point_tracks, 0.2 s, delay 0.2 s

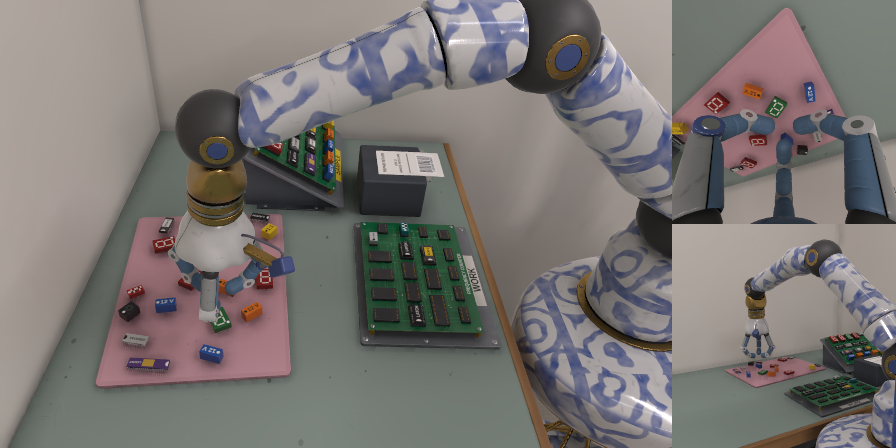R -152 92 689, -15 73 67, -85 25 -46, 23, tips 0 -20 132, 17 10 133, -17 10 133. Base. Camera 594, 6 -77 -63
0: (214.8, 227.2, 0.608)
1: (231.1, 290.4, 0.699)
2: (198.5, 301.1, 0.679)
3: (0.000, -0.020, 0.132)
4: (0.017, 0.010, 0.133)
5: (-0.017, 0.010, 0.133)
base: (0.000, 0.000, 0.000)

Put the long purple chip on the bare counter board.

0: (144.3, 266.3, 0.588)
1: (158.7, 324.9, 0.679)
2: (129.5, 345.0, 0.649)
